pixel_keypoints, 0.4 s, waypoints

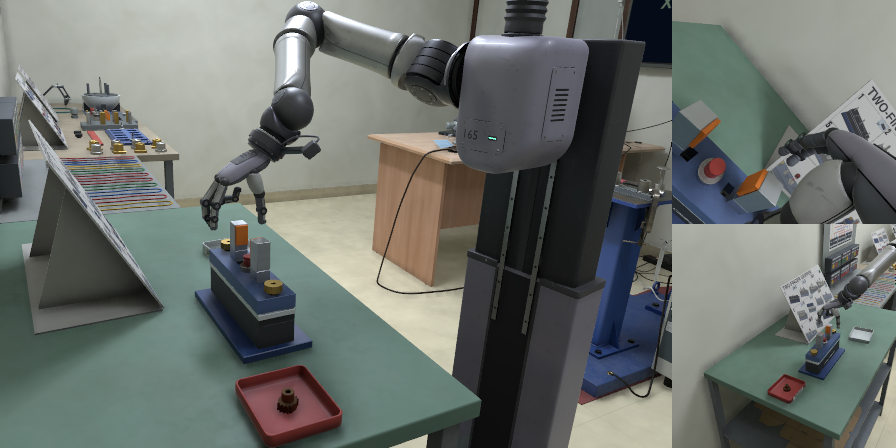R -160 -7 882, -5 96 28, -88 9 -46, 69, tips 12 -2 105, 21 81 106, 5 80 105, -8 34 55. Base. Camera 436, 5 -95 -31

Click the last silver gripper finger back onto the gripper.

R401302500430414504371418497t500491498i500508499m500510500r500500500 B500500500
